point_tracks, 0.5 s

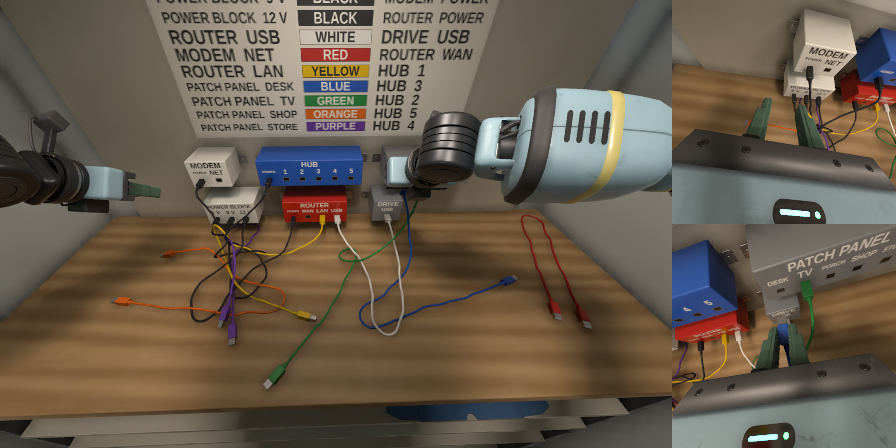R 147 -80 524, 0 9 100, 100 1 0, 14. L -381 -64 474, 8 -1 100, 100 5 -8, 34. Base. Head 0 40. Camera 479, 0 -76 -64
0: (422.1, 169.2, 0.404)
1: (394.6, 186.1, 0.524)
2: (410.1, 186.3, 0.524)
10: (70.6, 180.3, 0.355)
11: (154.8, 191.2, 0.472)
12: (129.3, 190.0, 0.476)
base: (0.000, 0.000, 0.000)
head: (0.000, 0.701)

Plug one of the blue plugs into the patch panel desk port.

0: (416.1, 171.7, 0.436)
1: (394.1, 187.1, 0.555)
2: (402.8, 187.2, 0.555)
10: (70.6, 180.4, 0.355)
11: (154.9, 191.1, 0.472)
12: (129.1, 190.0, 0.476)
